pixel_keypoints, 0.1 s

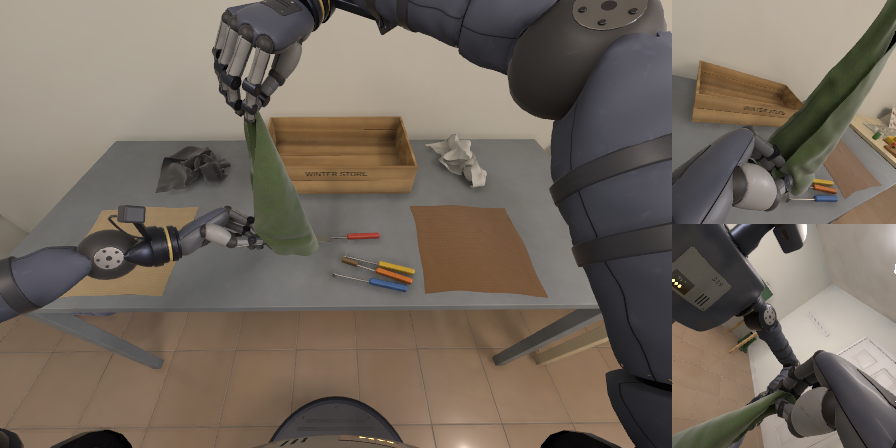R -110 -149 344, -45 76 47, -34 34 -88, 0, tips 14 47 121, 21 56 125, 4 54 125, -12 51 122, -27 53 109. L -142 31 499, 88 38 29, -11 76 -64, 0, tips 14 -47 122, 21 -55 126, 4 -54 124, -12 -49 122, -27 -51 110. Base. Head 0 50. Camera 616, 0 -64 -77

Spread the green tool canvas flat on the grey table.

R449172500t504517491i499486494m501494497r500500500l500500500 L360486500t503484492i499514494m500505498r500500500l500500500 B500500500
